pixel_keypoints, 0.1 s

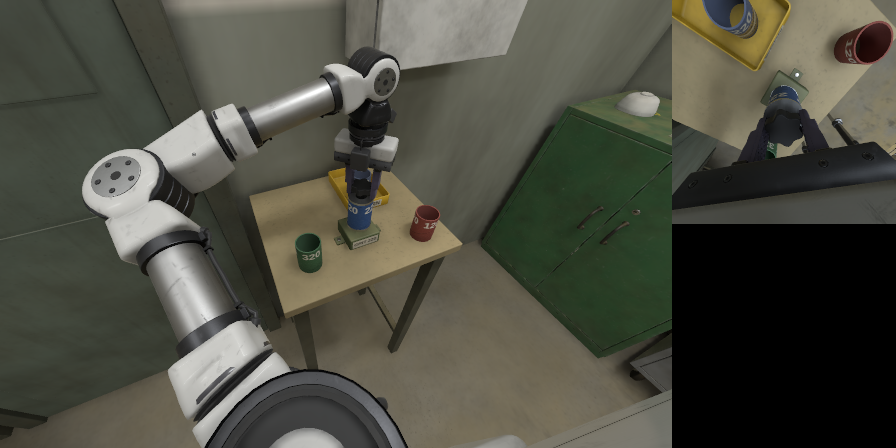R 56 -74 558, 0 69 72, 93 26 -25, 42. Camera 499, 0 -69 -72

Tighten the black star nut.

R529371500515442506535454496
